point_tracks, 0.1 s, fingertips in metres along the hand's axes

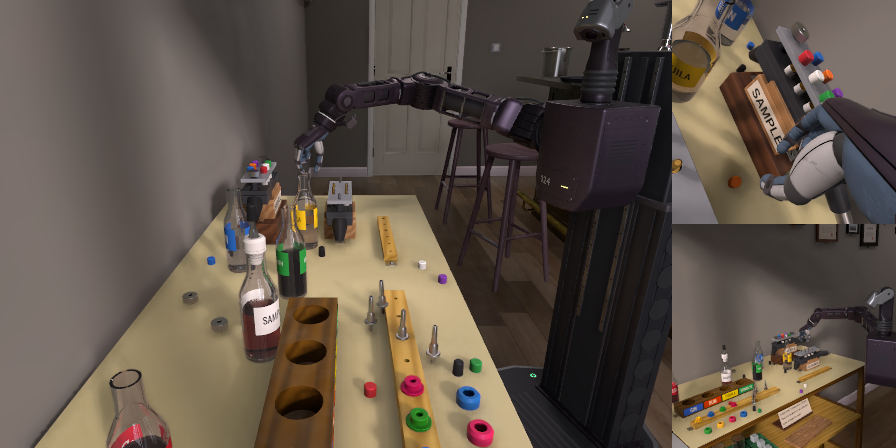R -72 -143 1227, -1 90 43, -90 19 -40, 15, tips 13 19 104, 13 57 104, 5 37 61, -8 34 55, -18 33 49. Base. Camera 1245, -1 -94 -35
0: (307.0, 123.6, 1.175)
1: (313.8, 167.9, 1.234)
2: (301.7, 169.7, 1.220)
3 thumb: (0.013, 0.019, 0.104)
4 index: (0.013, 0.057, 0.104)
5 middle: (0.005, 0.037, 0.061)
6 ring: (-0.008, 0.034, 0.055)
7 little: (-0.018, 0.033, 0.049)
base: (0.000, 0.000, 0.000)

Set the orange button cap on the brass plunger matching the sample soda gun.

0: (301.6, 135.3, 1.204)
1: (307.4, 178.5, 1.260)
2: (297.4, 180.6, 1.243)
3 thumb: (0.013, 0.020, 0.104)
4 index: (0.013, 0.056, 0.104)
7 little: (-0.017, 0.033, 0.050)
